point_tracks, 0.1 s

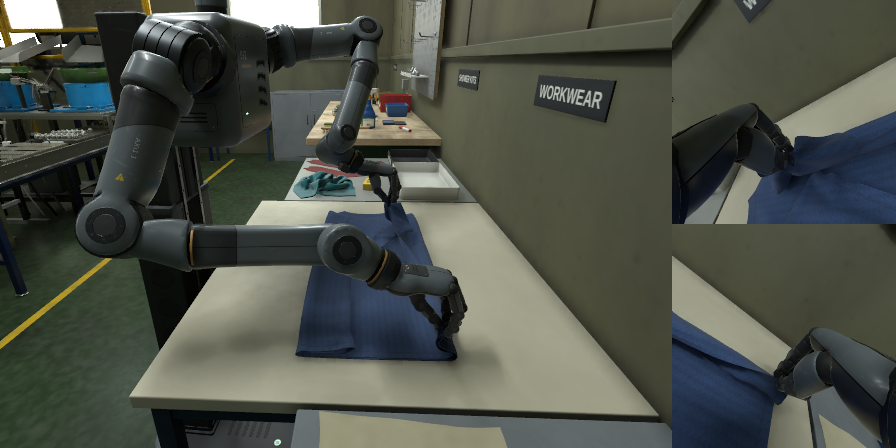R 181 162 652, 38 86 34, 92 -33 -18, 0, tips 15 38 124, 24 52 125, 6 52 125, -13 47 121. L 154 -67 1083, 35 87 35, -93 38 -2, 0, tips 16 -38 124, 24 -51 125, 6 -50 125, -13 -48 121. Base. Camera 1268, -1 -92 -39
0: (421.0, 260.0, 0.612)
1: (436.8, 320.8, 0.654)
2: (448.4, 317.4, 0.651)
3: (0.015, 0.038, 0.124)
4: (0.024, 0.052, 0.125)
5: (0.006, 0.052, 0.125)
6: (-0.013, 0.047, 0.121)
10: (377.1, 159.3, 1.041)
11: (387.0, 200.5, 1.083)
12: (393.6, 197.8, 1.084)
13: (0.016, -0.038, 0.124)
14: (0.024, -0.051, 0.125)
15: (0.006, -0.050, 0.125)
16: (-0.013, -0.048, 0.121)
base: (0.000, 0.000, 0.000)

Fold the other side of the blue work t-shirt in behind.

0: (415.8, 264.1, 0.614)
1: (433.7, 323.8, 0.657)
2: (445.2, 320.2, 0.653)
3: (0.021, 0.070, 0.109)
4: (0.022, 0.032, 0.116)
5: (0.006, 0.042, 0.120)
6: (-0.012, 0.047, 0.121)
10: (371.7, 165.1, 1.048)
11: (382.5, 205.5, 1.090)
12: (389.0, 202.7, 1.090)
13: (0.021, -0.069, 0.109)
14: (0.022, -0.033, 0.116)
15: (0.006, -0.039, 0.120)
16: (-0.012, -0.048, 0.121)
